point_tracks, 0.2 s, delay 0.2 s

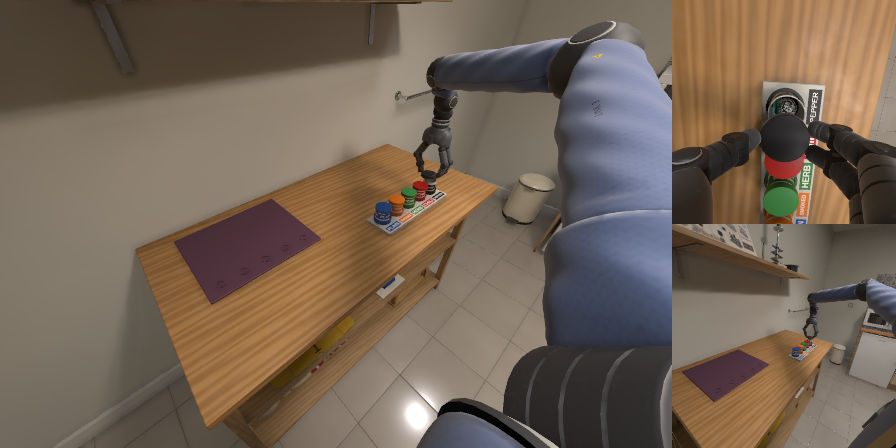R 376 -215 1040, 2 78 63, 66 46 -59, 52, tips 0 -38 177, 15 36 178, -15 36 178. Base. Head -24 40. Camera 627, 0 -76 -64
0: (435.1, 140.4, 0.964)
1: (420.8, 166.6, 1.061)
2: (436.3, 172.7, 1.018)
3: (0.000, -0.038, 0.177)
4: (0.015, 0.036, 0.178)
5: (-0.015, 0.036, 0.178)
base: (0.000, 0.000, 0.000)
head: (-0.422, 0.695)

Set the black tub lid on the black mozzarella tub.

0: (435.3, 141.6, 0.968)
1: (422.7, 168.2, 1.061)
2: (435.1, 172.9, 1.027)
3: (0.000, -0.035, 0.177)
4: (0.015, 0.034, 0.178)
5: (-0.015, 0.033, 0.178)
base: (0.000, 0.000, -0.001)
